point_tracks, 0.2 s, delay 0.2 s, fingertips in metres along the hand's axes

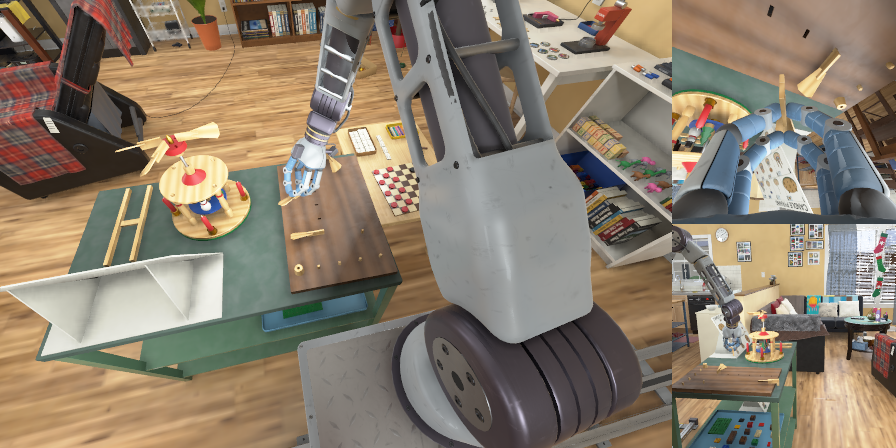R -109 -93 731, -39 75 53, 64 64 -43, 0, tips 18 -8 147, 18 9 146, -18 5 146, -18 -7 146. Base. Camera 703, 0 -57 -82
0: (310.3, 150.2, 0.667)
1: (293.4, 187.1, 0.735)
2: (297.7, 191.4, 0.726)
3 thumb: (0.018, -0.008, 0.147)
4 index: (0.018, 0.009, 0.146)
5 middle: (-0.018, 0.005, 0.146)
6 ring: (-0.018, -0.007, 0.146)
base: (0.000, 0.000, 0.000)

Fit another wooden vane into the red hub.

0: (282.4, 114.7, 0.618)
1: (278.1, 165.1, 0.671)
2: (285.7, 166.1, 0.669)
3 thumb: (0.018, 0.006, 0.140)
4 index: (0.018, -0.010, 0.137)
5 middle: (-0.018, -0.011, 0.137)
6 ring: (-0.018, 0.010, 0.137)
